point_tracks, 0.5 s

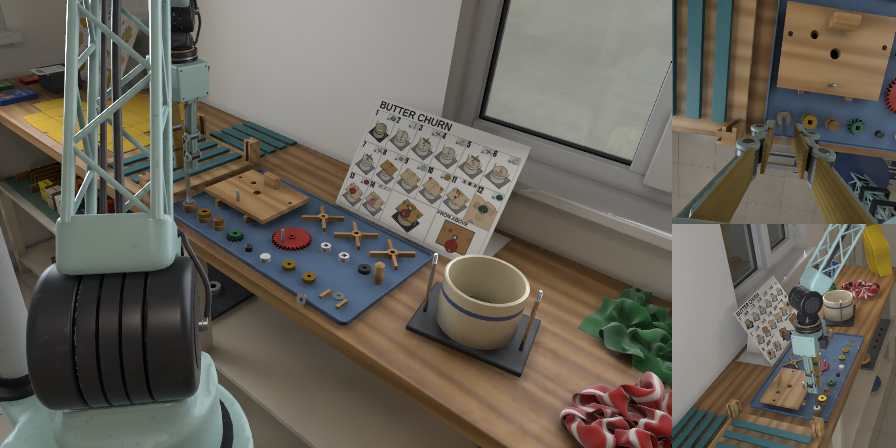R -360 -155 1281, -7 85 53, 75 39 -53, 29. Base. Camera 716, 7 -85 -53
0: (180.5, 110.3, 1.218)
1: (178.7, 155.0, 1.294)
2: (191.0, 161.6, 1.268)
base: (0.000, 0.000, 0.000)

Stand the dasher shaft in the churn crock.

0: (180.3, 110.3, 1.218)
1: (182.1, 156.8, 1.287)
2: (187.3, 159.6, 1.276)
